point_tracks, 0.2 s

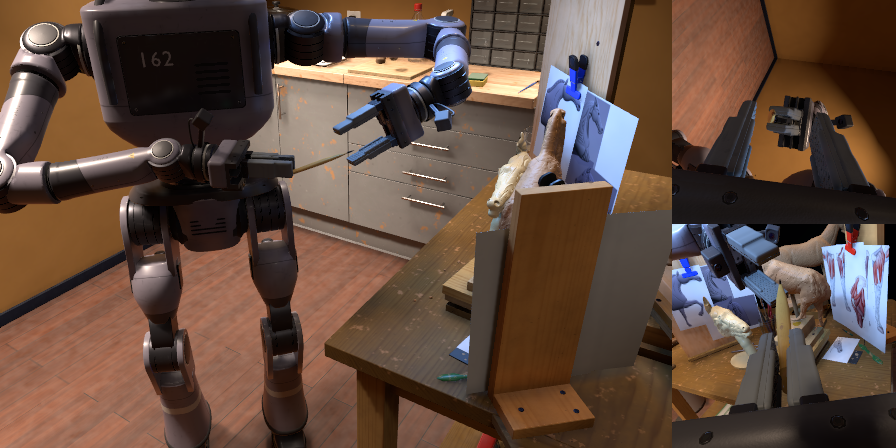R -84 -98 960, 99 6 -9, -11 53 -84, 12. L 22 -133 935, -84 52 -18, -40 -80 -44, 48. Camera 1413, -2 -89 -46
0: (216.8, 162.0, 0.971)
1: (287.3, 161.2, 0.973)
2: (283.9, 169.6, 0.946)
10: (407.5, 107.9, 0.956)
11: (340.2, 124.7, 0.920)
12: (356.2, 160.1, 0.950)

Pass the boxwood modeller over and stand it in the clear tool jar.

0: (216.8, 162.0, 0.971)
1: (286.7, 162.8, 0.968)
2: (284.5, 168.0, 0.951)
10: (406.6, 109.8, 0.956)
11: (340.9, 130.0, 0.922)
12: (353.6, 158.2, 0.946)
